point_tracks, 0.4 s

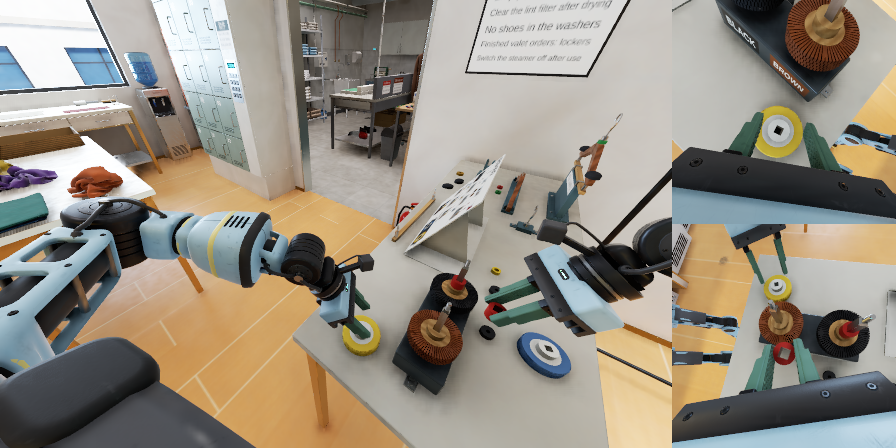R 270 143 374, -54 57 62, 27 -58 77, 26. L 61 207 490, 56 70 44, -11 59 -80, 55. Base. Camera 1323, 0 -80 -60
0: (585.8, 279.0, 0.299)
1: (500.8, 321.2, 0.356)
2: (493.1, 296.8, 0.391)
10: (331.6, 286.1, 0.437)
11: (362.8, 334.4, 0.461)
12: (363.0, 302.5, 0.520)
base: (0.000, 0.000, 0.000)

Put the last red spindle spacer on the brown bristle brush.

0: (567.7, 253.3, 0.292)
1: (485.5, 301.5, 0.347)
2: (478.0, 283.5, 0.374)
10: (331.6, 286.1, 0.437)
11: (362.7, 334.3, 0.461)
12: (362.9, 302.5, 0.520)
